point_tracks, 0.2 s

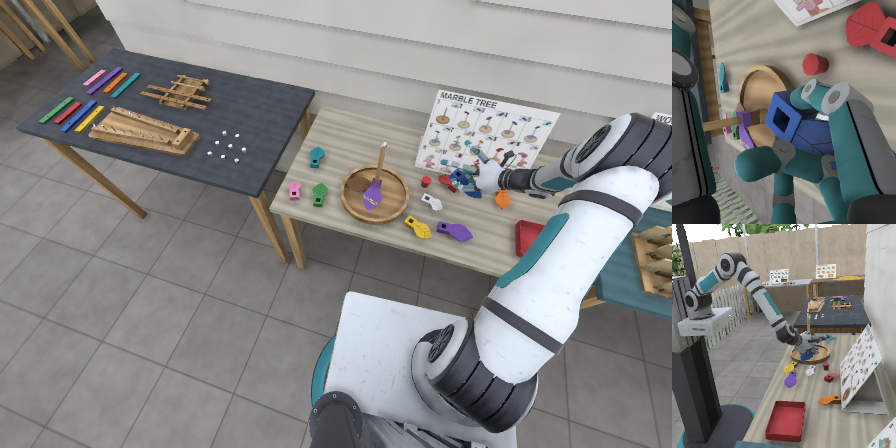R 424 -168 955, -51 -23 83, -13 97 19, 85, tips 0 -107 139, 23 -8 148, -12 -17 93, -15 19 148, -97 -32 140. Camera 1649, 0 -48 -88
0: (493.1, 177.3, 0.856)
1: (461.9, 158.5, 0.945)
2: (455.5, 189.3, 0.965)
3: (0.000, -0.107, 0.139)
4: (0.023, -0.008, 0.148)
5: (-0.012, -0.017, 0.093)
6: (-0.015, 0.019, 0.148)
7: (-0.097, -0.032, 0.140)

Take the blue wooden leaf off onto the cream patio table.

0: (497.7, 187.1, 0.883)
1: (469.5, 169.0, 0.977)
2: (462.0, 194.3, 0.995)
3: (0.000, -0.106, 0.139)
4: (0.009, 0.000, 0.141)
6: (-0.002, 0.008, 0.140)
